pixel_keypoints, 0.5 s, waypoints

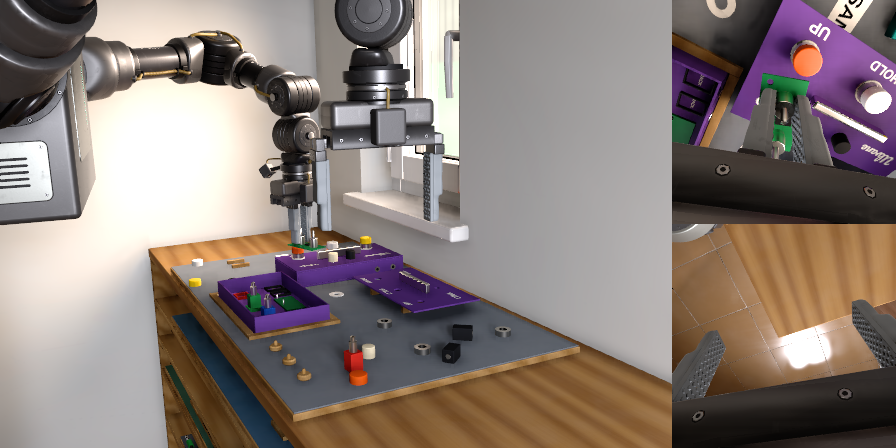R 46 -11 750, 3 98 20, 96 -8 26, 110. L -72 26 1433, 4 98 21, 77 -16 62, 15. Base. Camera 420, -4 -98 -21

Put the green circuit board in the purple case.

R539316500 L447454402456547399446549408 B500500500
